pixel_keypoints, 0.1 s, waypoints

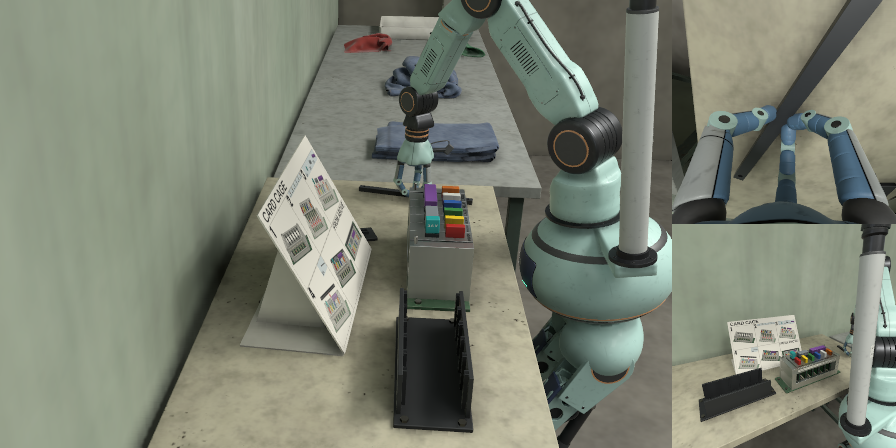R 202 -80 2057, -1 91 42, -28 40 -87, 11, tips 0 -18 145, 5 10 140, -6 10 141. Base. Camera 1668, 1 -91 -42

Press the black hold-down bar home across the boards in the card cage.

R578388500578448504574458496t500536474i472476469m528476470 B500500500
